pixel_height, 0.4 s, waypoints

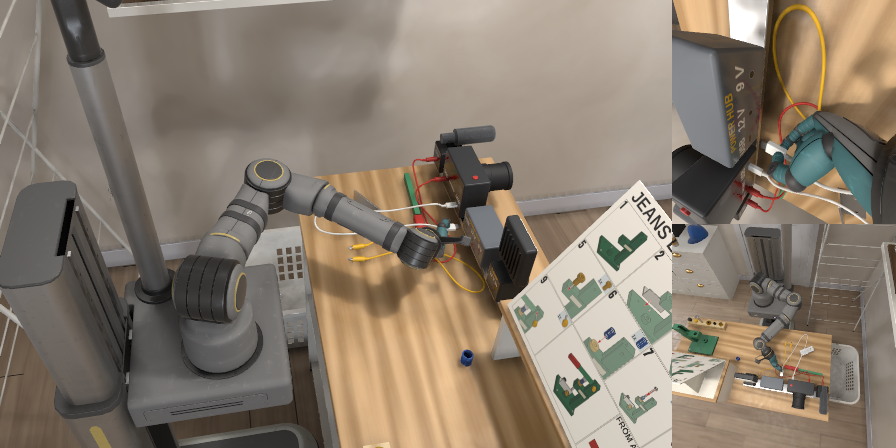R 237 972 974, 39 0 92, 1 100 -1, 0, tips 17 30 91, 16 45 93, 6 38 52. Base. Camera 1030, 0 70 71, 100 0 0

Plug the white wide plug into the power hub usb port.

R451224060498500498501t502523483i506478480 B500500500
